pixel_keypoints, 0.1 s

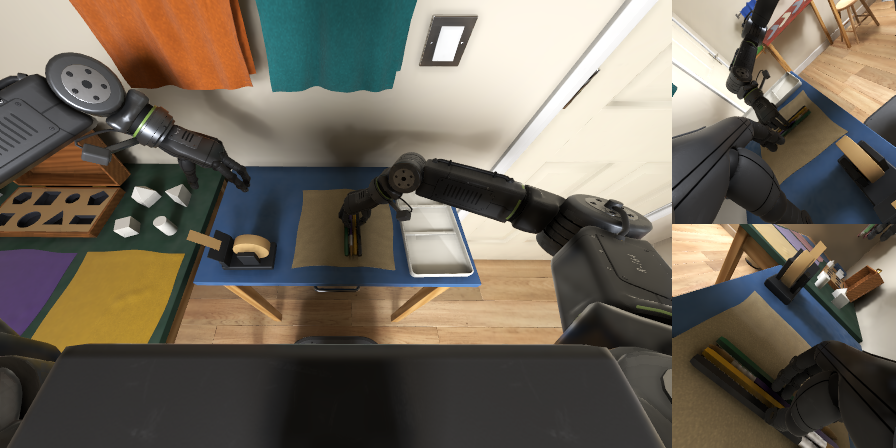R 50 -4 604, 0 53 85, -100 -1 1, 16, tips 12 25 105, 20 54 105, 5 54 105, -8 34 55, -18 33 50. L -229 -77 441, 0 53 85, -100 0 0, 81, tips 13 11 103, 20 -89 104, 5 -90 105, -8 -33 59, -18 -33 52. Base. Head 0 58. Camera 1336, 0 -53 -85

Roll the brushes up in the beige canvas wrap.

R521453496526496496510495497t501496500i500503500m500504500r500500500l500500500 L352363503362442502410442502t500495501i500508501m500506500r500499497l500500499 B500500500
